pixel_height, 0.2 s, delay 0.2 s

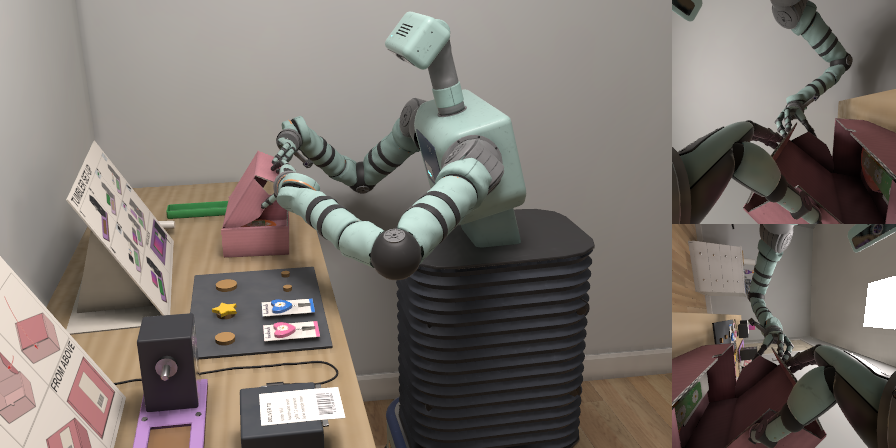R -169 540 1798, -53 53 -66, 35 -57 -74, 81, tips 14 -6 103, 18 90 104, 3 90 105. L -162 540 1661, -61 52 60, -26 58 -77, 81, tips 13 11 103, 17 -90 104, 3 -90 105. Base. Camera 690, -1 36 93, 100 3 0

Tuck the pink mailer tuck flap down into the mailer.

R279180118514483505500t502501501i500499500m500500500 L279200117485518504500t501499500i500501501m501500500 B500500500
